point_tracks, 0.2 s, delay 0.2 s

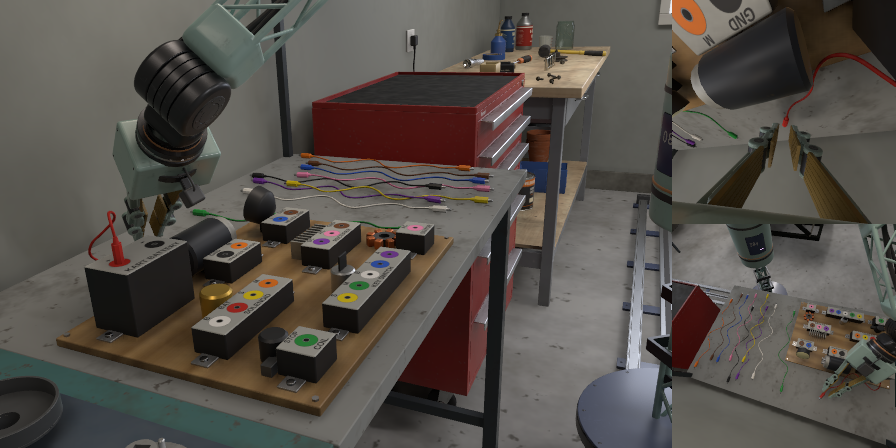R -307 2 1016, -37 48 79, -82 23 -52, 21. Base. Camera 397, -5 -94 -34
0: (156.9, 185.0, 0.921)
1: (158.9, 221.3, 1.027)
2: (134.0, 227.3, 1.005)
base: (0.000, 0.000, 0.000)

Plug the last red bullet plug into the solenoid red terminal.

0: (152.7, 200.8, 0.940)
1: (156.6, 233.8, 1.048)
2: (131.8, 239.7, 1.027)
